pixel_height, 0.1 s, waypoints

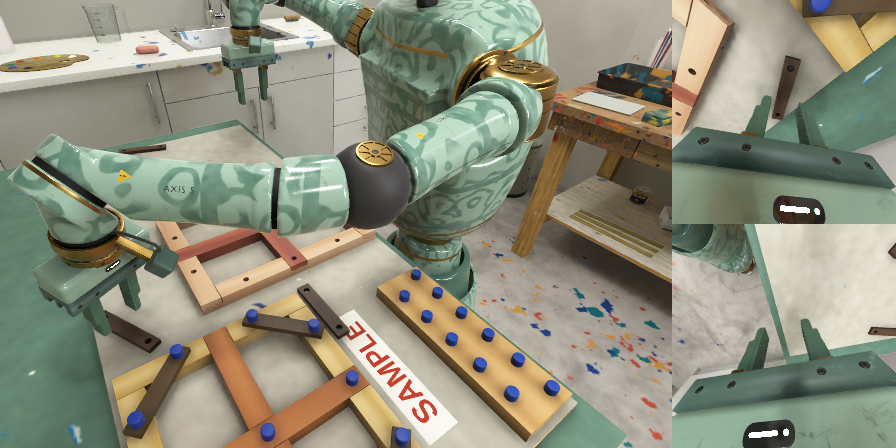R -195 316 928, -1 100 -1, -82 -1 -57, 46. L -280 399 336, -15 99 8, -45 1 -89, 36. Base. Camera 454, 1 60 80, 100 -1 0

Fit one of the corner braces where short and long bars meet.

R252093140501500500500 L115312054500500500500 B500500500
